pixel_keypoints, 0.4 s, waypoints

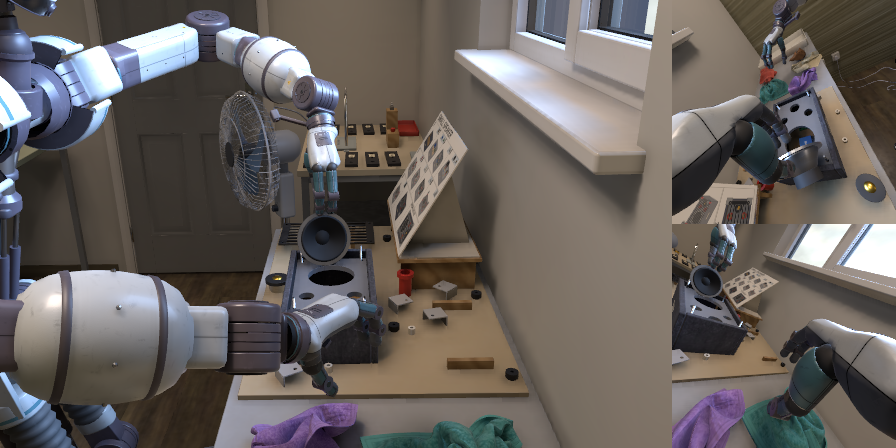R 20 208 980, 34 69 64, 59 -68 43, 81, tips 21 7 153, 34 109 155, 9 108 155. L -32 -47 1450, 3 93 37, -26 -35 90, 32, tips 21 -32 153, 34 -84 154, 9 -85 154. Base. Camera 1588, -3 -93 -37

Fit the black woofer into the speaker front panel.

R485629500494737501530665499t500500500i500500500m500501500 L483405502483474505488488501t500500500i501500500m500500501 B500500500
